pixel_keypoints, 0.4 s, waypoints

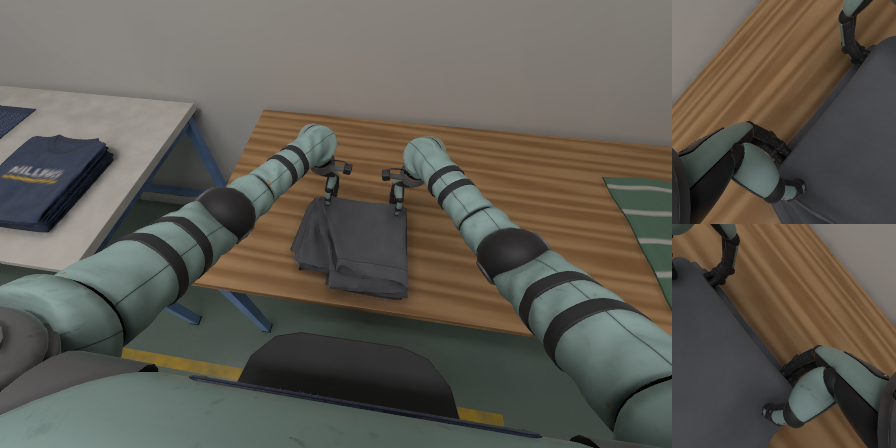R 166 -43 760, -8 88 48, 0 -48 88, 33, tips 13 17 104, 18 62 105, 3 63 105. L -16 -71 779, -6 88 48, -26 45 -86, 32, tips 13 -17 104, 18 -62 106, 3 -62 105. Base. Head 8 55. Camera 1472, 0 -54 -84

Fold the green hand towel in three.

R568401488562472494557457501t500496500i500504500m500503500 L496388488491456493497443500t500504500i500496500m500497500
